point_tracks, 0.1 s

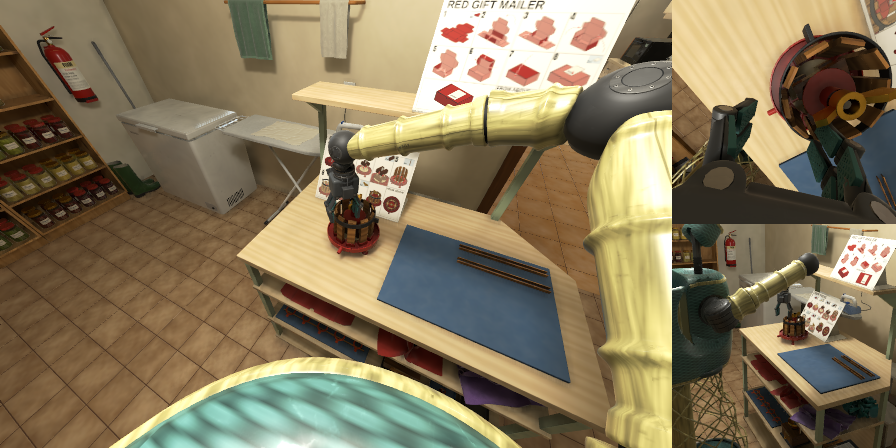R 24 -37 780, 1 73 69, 96 -19 19, 76. Base. Camera 712, 0 -72 -69
0: (342.7, 181.7, 0.697)
1: (328.4, 214.7, 0.771)
2: (355.8, 209.5, 0.789)
base: (0.000, 0.000, 0.000)

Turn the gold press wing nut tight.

0: (335.0, 177.9, 0.713)
1: (322.2, 211.9, 0.781)
2: (347.9, 204.8, 0.809)
